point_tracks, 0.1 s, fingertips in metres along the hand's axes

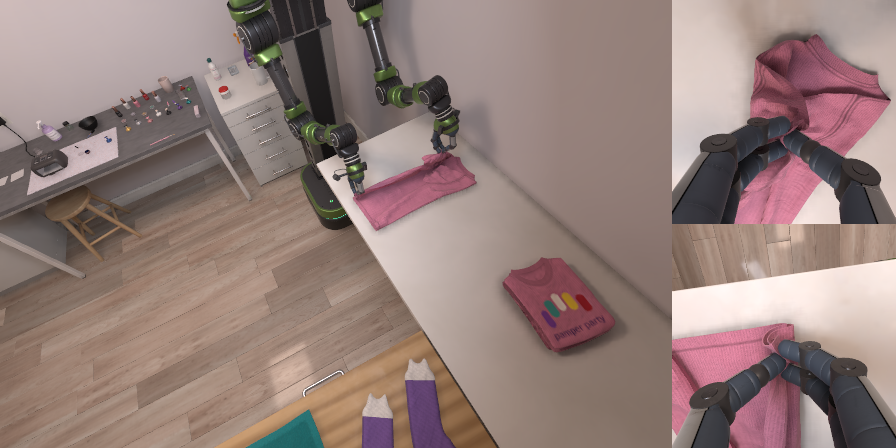R 86 -133 1217, 14 54 83, -40 -74 54, 0, tips 0 -7 144, 12 4 147, -12 3 147. L 408 -290 1185, 15 53 83, 70 54 -47, 0, tips 0 8 144, 12 -3 146, -12 -3 147. Base. Camera 1009, -15 -53 -83
0: (353.9, 168.7, 1.117)
1: (357.8, 191.1, 1.212)
2: (355.6, 187.7, 1.222)
3 thumb: (0.000, -0.007, 0.144)
4 index: (0.012, 0.004, 0.147)
5 middle: (-0.012, 0.003, 0.147)
10: (445.6, 122.7, 1.085)
11: (443.1, 148.9, 1.180)
12: (438.6, 146.7, 1.190)
13 thumb: (0.000, 0.008, 0.144)
14 index: (0.012, -0.003, 0.146)
15 middle: (-0.012, -0.003, 0.147)
base: (0.000, 0.000, 0.000)

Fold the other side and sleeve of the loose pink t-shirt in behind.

0: (354.8, 170.2, 1.116)
1: (358.6, 192.6, 1.211)
2: (356.4, 189.1, 1.221)
3 thumb: (0.000, 0.025, 0.123)
4 index: (0.012, -0.022, 0.131)
5 middle: (-0.012, -0.023, 0.130)
10: (449.0, 128.3, 1.081)
11: (446.2, 154.2, 1.176)
12: (441.7, 151.9, 1.186)
13 thumb: (0.000, -0.022, 0.124)
14 index: (0.012, 0.021, 0.131)
15 middle: (-0.012, 0.025, 0.130)
